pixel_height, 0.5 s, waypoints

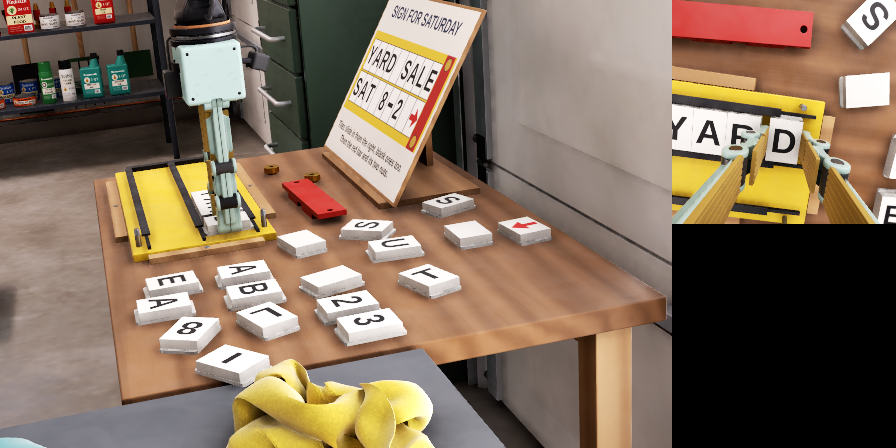R -194 415 1411, 0 100 -1, 25 -1 -97, 43. Camera 456, -3 30 95, 100 9 0

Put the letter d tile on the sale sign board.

R225210039501500500515
